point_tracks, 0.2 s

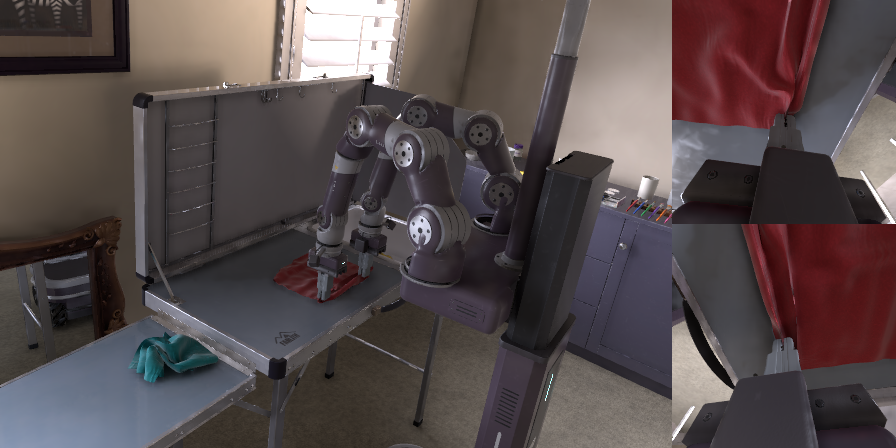R 82 138 1735, -11 92 38, -80 -30 51, 2. L -32 186 1587, -10 92 37, 82 29 -50, 2. Base. Camera 1580, 11 -92 -37
0: (368.4, 232.8, 1.690)
1: (366.3, 271.7, 1.729)
2: (360.1, 269.1, 1.740)
10: (327.4, 252.0, 1.543)
11: (326.5, 294.1, 1.582)
12: (319.8, 291.2, 1.593)
base: (0.000, 0.000, 0.000)

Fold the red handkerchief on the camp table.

0: (368.4, 233.4, 1.690)
1: (366.3, 272.2, 1.730)
2: (360.1, 269.6, 1.741)
10: (327.4, 252.7, 1.544)
11: (326.8, 294.9, 1.582)
12: (319.4, 291.7, 1.594)
